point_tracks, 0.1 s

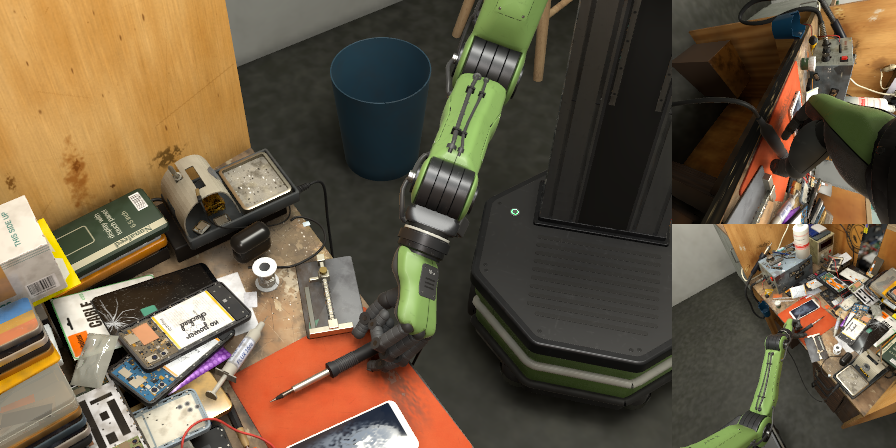R 42 156 1134, -70 60 40, 32 75 -58, 20, tips 15 22 124, 15 72 125, 6 43 74, -10 40 67. Camera 991, -5 -64 -77
0: (437.9, 292.2, 1.086)
1: (362.4, 332.8, 1.146)
2: (373.2, 359.3, 1.122)
3: (0.015, 0.022, 0.124)
4: (0.015, 0.072, 0.125)
5: (0.006, 0.043, 0.074)
6: (-0.010, 0.040, 0.067)

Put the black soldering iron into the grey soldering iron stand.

0: (437.7, 292.6, 1.087)
1: (362.8, 334.5, 1.145)
2: (372.2, 357.8, 1.124)
3: (0.015, 0.026, 0.124)
4: (0.015, 0.069, 0.125)
